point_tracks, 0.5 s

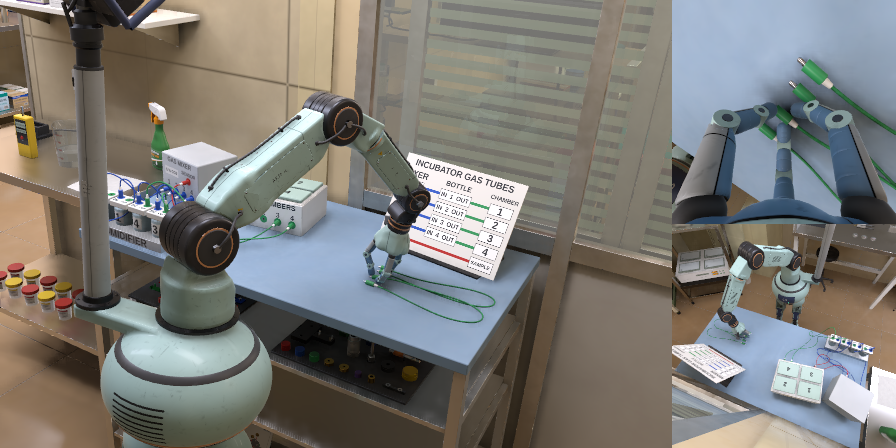R 113 133 1828, -29 82 50, 86 45 -23, 20, tips 0 -18 146, 15 9 147, -15 9 147. Base. Camera 897, 5 -91 -42
0: (392.8, 236.5, 1.769)
1: (371.1, 269.8, 1.833)
2: (384.3, 276.7, 1.824)
3: (0.000, -0.018, 0.146)
4: (0.015, 0.009, 0.147)
5: (-0.015, 0.009, 0.147)
base: (0.000, 0.000, 0.000)

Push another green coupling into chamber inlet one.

0: (392.0, 237.5, 1.771)
1: (370.4, 270.8, 1.835)
2: (383.8, 277.8, 1.826)
4: (0.016, 0.009, 0.146)
5: (-0.016, 0.009, 0.147)
